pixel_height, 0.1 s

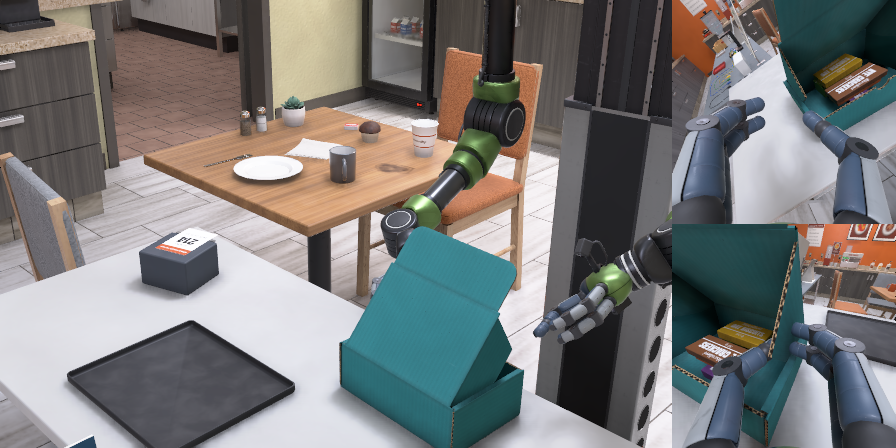R 86 713 1255, -44 11 -89, -89 -17 42, 1, tips 0 -4 142, 12 16 146, -12 12 145. L 320 662 1108, -80 37 -47, -25 50 83, 41, tips 0 30 146, 12 -29 146, -12 -28 147. Base. Camera 825, 0 40 92, 100 1 0

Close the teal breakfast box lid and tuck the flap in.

R390311110501500500499t500510495i500485495m500499500 L552294222487502483501t500500500i500500500m500500500 B500500500
